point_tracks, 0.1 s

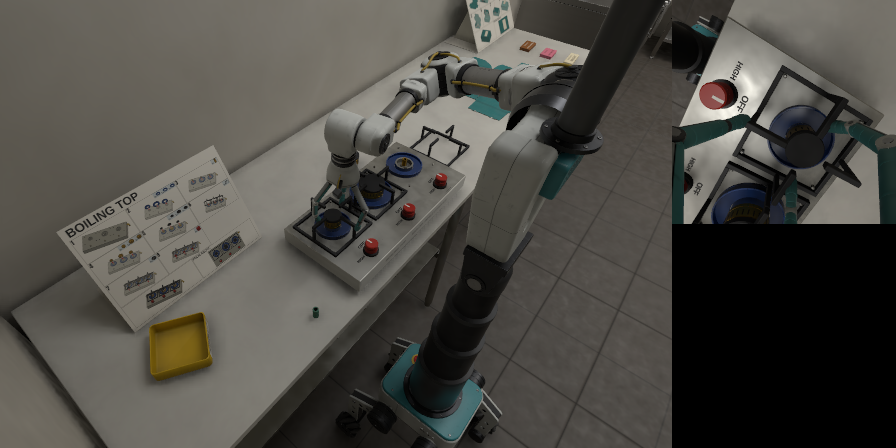R 15 -16 1143, -1 67 74, -76 -49 42, 102, tips 0 -53 199, 44 39 201, -46 39 202. Base. Camera 946, 1 -68 -73
0: (341.6, 184.9, 1.054)
1: (357.9, 228.0, 1.117)
2: (323.8, 206.6, 1.169)
3: (0.000, -0.053, 0.199)
4: (0.044, 0.039, 0.201)
5: (-0.046, 0.039, 0.202)
base: (0.000, 0.000, 0.000)

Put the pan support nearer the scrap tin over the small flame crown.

0: (341.7, 185.2, 1.055)
1: (357.4, 228.0, 1.119)
2: (324.2, 207.1, 1.169)
3: (0.000, -0.054, 0.199)
4: (0.044, 0.039, 0.202)
5: (-0.047, 0.039, 0.203)
